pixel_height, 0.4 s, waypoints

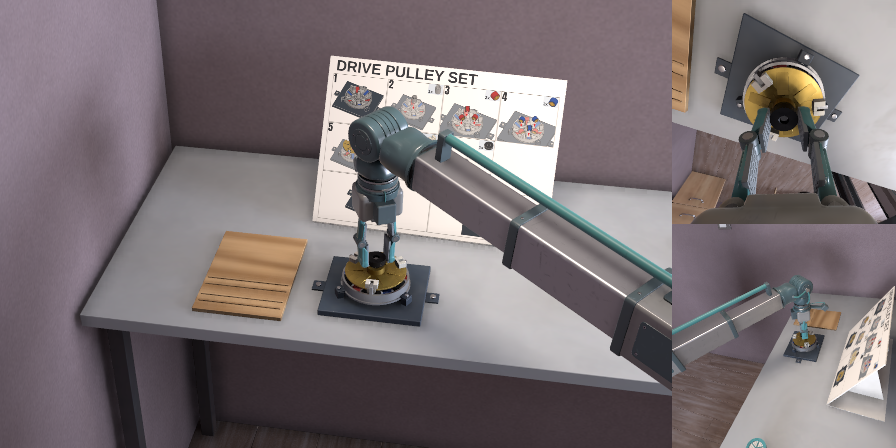R 62 1103 1467, 0 100 0, 96 0 29, 31. Base. Camera 1185, 0 58 82, 100 0 0

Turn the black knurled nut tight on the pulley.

R375253081500630500469 B500500500
